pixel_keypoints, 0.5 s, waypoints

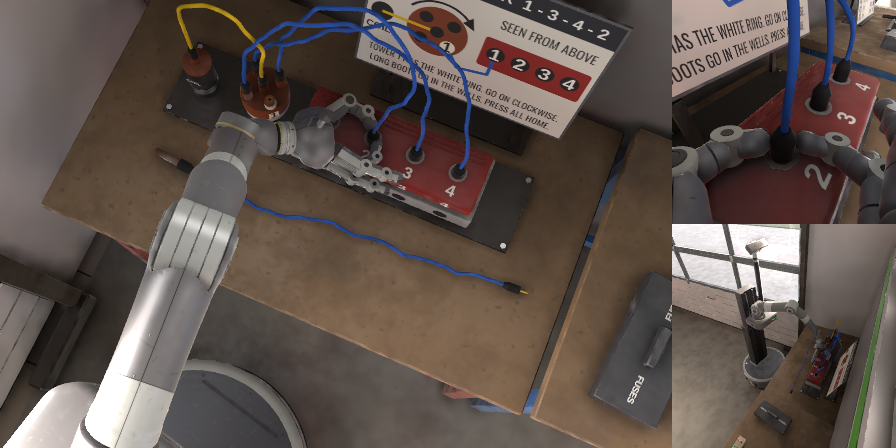R 80 -168 1473, 93 -6 37, 16 96 -25, 21, tips 0 -24 157, 30 95 176, 0 20 161, -30 97 176. Base. Camera 1507, 0 -23 -97

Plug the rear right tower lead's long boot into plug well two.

R483369499539349500543388498t500496502i500525485m500506499r500524485 B500500500
